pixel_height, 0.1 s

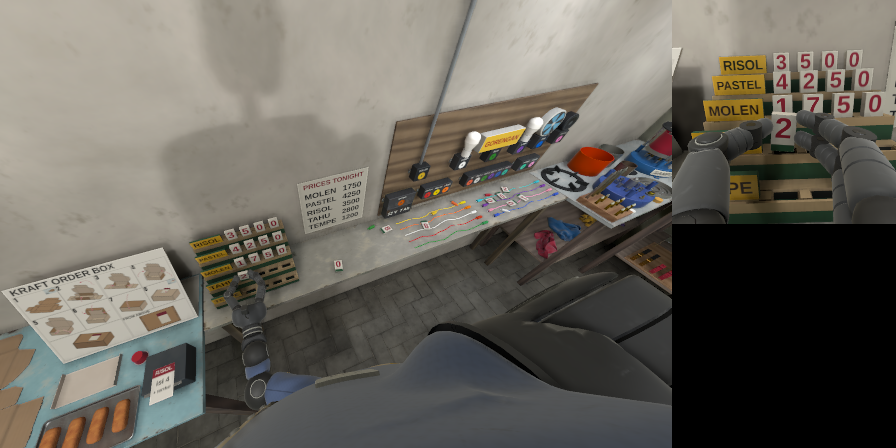R -341 761 396, -36 -10 93, 92 10 37, 28, tips 0 -26 176, 15 25 177, -15 25 177. Base. Head -21 49. Camera 884, 0 75 66, 100 0 0

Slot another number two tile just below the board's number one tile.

R243277121500500500485t500513496i500490497m500490497
